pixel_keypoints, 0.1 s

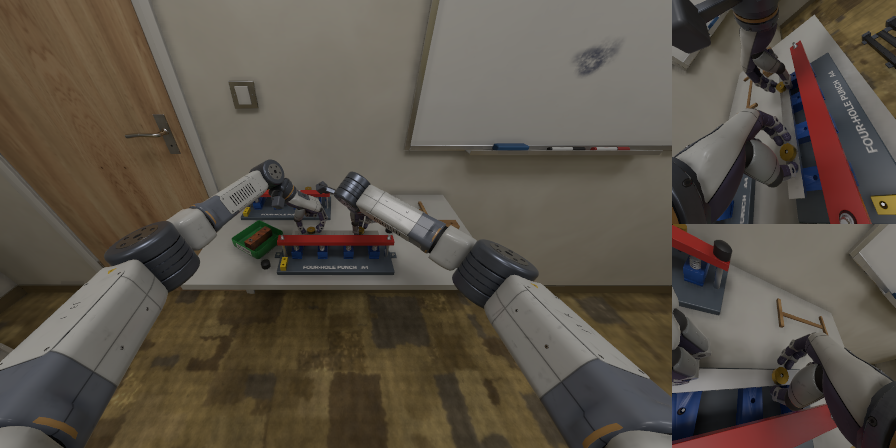R 78 15 748, 0 79 61, 49 -54 69, 34, tips 15 23 124, 23 72 125, 6 71 125, -10 41 59, -21 40 54. L -81 15 748, 0 78 62, -96 16 -21, 34, tips 15 -22 124, 24 -71 125, 6 -71 125, -9 -40 59, -22 -41 53. Base. Head 0 38. Camera 530, 0 -79 -62

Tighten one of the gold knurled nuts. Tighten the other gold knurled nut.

R525458499521514491524497507t500499500i500499500m500500500r500499505l501498503 L472458499465511488482500509t500500500i500499500m500499500r499500505l501502503 B500500500
